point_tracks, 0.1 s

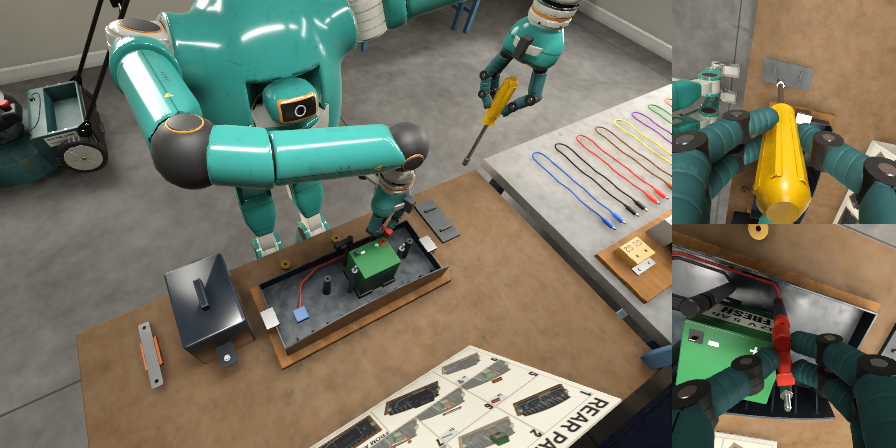R 99 4 704, -2 51 86, 66 -64 40, 6, tips 0 -11 144, 12 11 146, -12 12 146. L 308 -225 627, -6 55 83, 61 68 -40, 13, tips 0 16 145, 12 -12 145, -12 -16 146. Base. Camera 742, 6 -55 -83
0: (391.3, 191.0, 0.601)
1: (378.3, 228.9, 0.699)
2: (385.7, 221.0, 0.709)
3: (0.000, -0.011, 0.144)
4: (0.012, 0.011, 0.146)
5: (-0.012, 0.012, 0.146)
10: (535.3, 37.9, 0.527)
11: (506.6, 107.5, 0.620)
12: (492.3, 98.1, 0.634)
13: (0.000, 0.016, 0.145)
14: (0.012, -0.012, 0.145)
15: (-0.012, -0.016, 0.146)
base: (0.000, 0.000, 0.000)

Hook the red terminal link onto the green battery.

0: (388.7, 190.6, 0.600)
1: (376.7, 227.6, 0.699)
2: (384.5, 223.5, 0.705)
3: (0.000, 0.007, 0.135)
4: (0.012, -0.004, 0.140)
5: (-0.012, -0.003, 0.140)
10: (535.4, 37.6, 0.527)
11: (503.8, 105.4, 0.623)
12: (495.1, 99.7, 0.631)
13: (0.000, -0.004, 0.136)
14: (0.012, 0.000, 0.140)
15: (-0.012, 0.004, 0.137)
